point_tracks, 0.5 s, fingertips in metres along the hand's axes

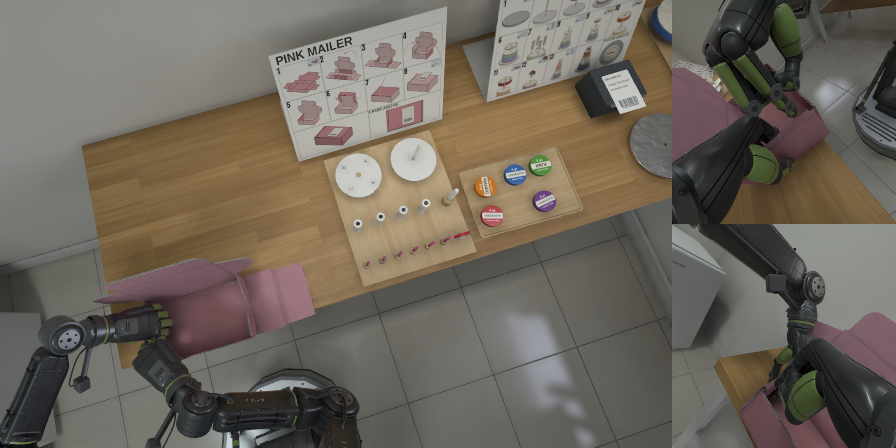R -408 294 917, -32 -4 95, -71 -65 -27, 0, tips 21 44 80, 18 43 122, 6 44 75, -10 40 66, -22 39 60. L -434 259 991, 1 22 97, -99 17 -3, 6, tips 17 -39 123, 21 -60 126, 4 -59 125, -13 -57 122, -28 -58 109. Base. Camera 1050, 0 -22 -97
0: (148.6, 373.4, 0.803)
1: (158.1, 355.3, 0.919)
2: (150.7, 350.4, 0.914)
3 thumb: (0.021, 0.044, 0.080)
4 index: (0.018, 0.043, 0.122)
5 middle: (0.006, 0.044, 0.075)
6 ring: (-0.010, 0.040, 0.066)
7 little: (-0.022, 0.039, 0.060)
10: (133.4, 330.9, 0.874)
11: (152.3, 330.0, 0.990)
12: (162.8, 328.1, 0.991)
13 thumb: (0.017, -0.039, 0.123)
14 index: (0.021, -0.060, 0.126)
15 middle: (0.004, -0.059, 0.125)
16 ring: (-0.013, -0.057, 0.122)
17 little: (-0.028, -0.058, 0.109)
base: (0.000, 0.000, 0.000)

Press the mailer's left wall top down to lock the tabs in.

0: (150.0, 380.1, 0.796)
1: (159.4, 360.9, 0.912)
2: (152.0, 355.9, 0.907)
3 thumb: (0.022, 0.044, 0.081)
4 index: (0.018, 0.048, 0.125)
10: (133.3, 331.1, 0.875)
11: (153.2, 329.9, 0.991)
12: (161.4, 328.4, 0.992)
13 thumb: (0.017, -0.044, 0.122)
14 index: (0.021, -0.056, 0.124)
15 middle: (0.004, -0.058, 0.125)
16 ring: (-0.012, -0.055, 0.121)
